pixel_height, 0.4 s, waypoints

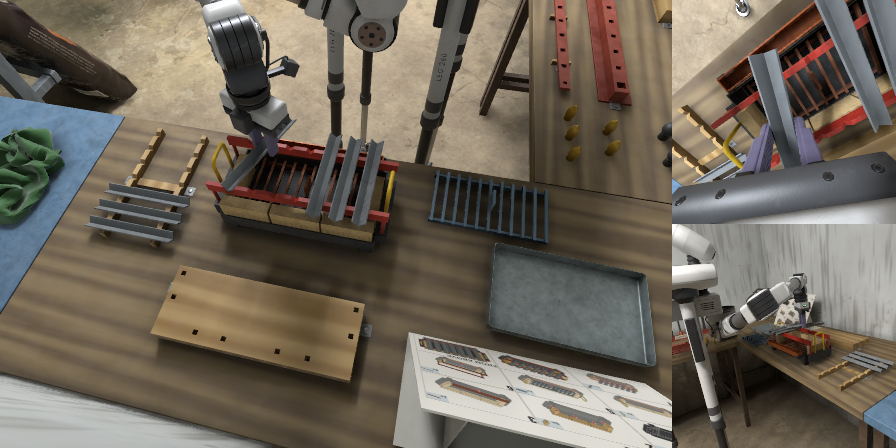R -153 590 494, 0 100 0, 83 0 -56, 27. Base. Camera 770, -2 88 48, 100 3 0

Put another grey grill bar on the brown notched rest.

R201140180500561501491 B500500500
